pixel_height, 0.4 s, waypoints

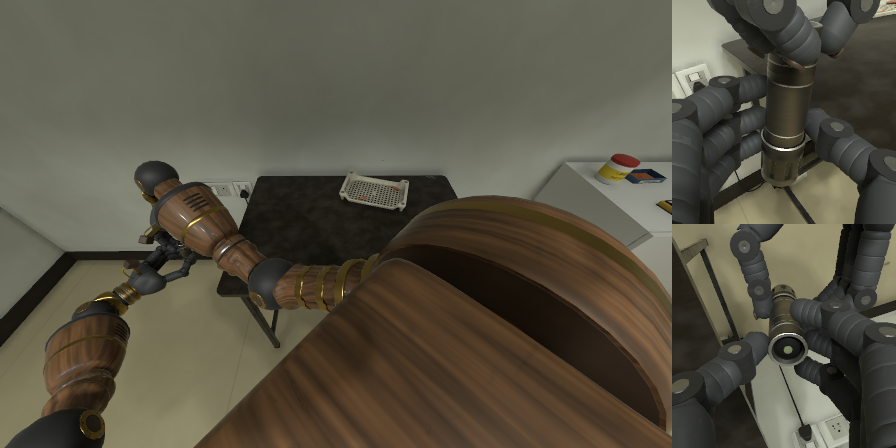R -444 527 411, -26 97 1, -96 -25 12, 22, tips 0 -19 145, 23 13 146, 0 21 147, -23 14 146. L -463 587 412, 52 10 85, 83 18 -53, 21, tips 0 21 144, 23 -18 146, 0 -18 146, -23 -20 146. Camera 671, 0 74 68, 100 0 0

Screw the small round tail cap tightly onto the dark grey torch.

R181242143496521500485t500502499i500501500m500493498r500501500 L184253085500500500486t500470485i500518492m500519492r500518493
